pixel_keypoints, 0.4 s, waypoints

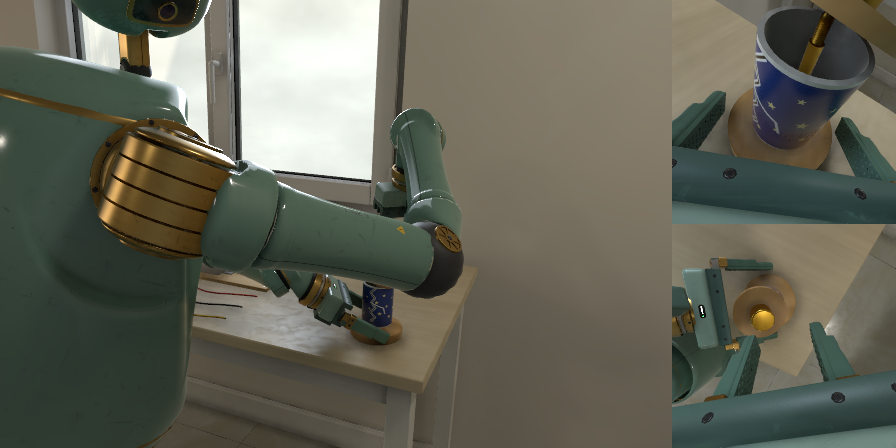R 118 43 959, -8 89 44, 96 -5 27, 51. L 76 186 1018, 85 47 22, 10 27 -96, 110. Base. Camera 477, 3 -96 -27

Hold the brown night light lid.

R581462504537536511573554501 L485602500 B500500500
